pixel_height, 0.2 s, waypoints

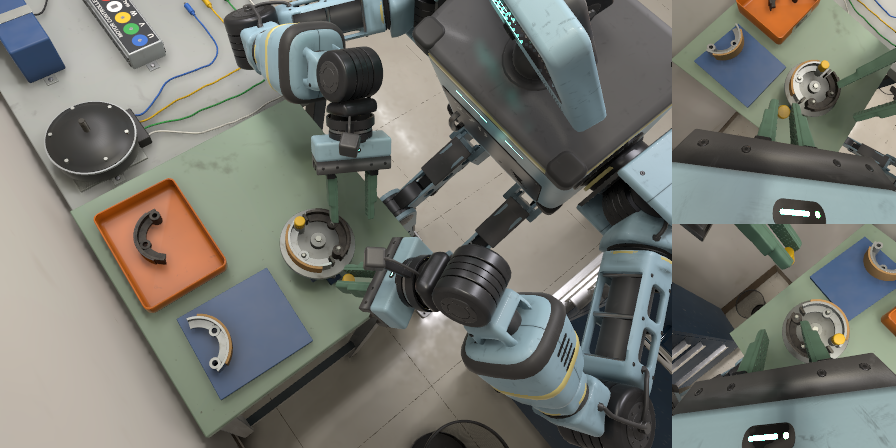R 96 690 339, 11 76 -64, -99 0 -16, 46. L 90 679 225, -56 78 27, 44 0 90, 17. Base. Camera 830, 9 90 42, 99 -10 0

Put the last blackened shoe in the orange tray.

R351211140500500500500 L349278151500500500483 B500500500
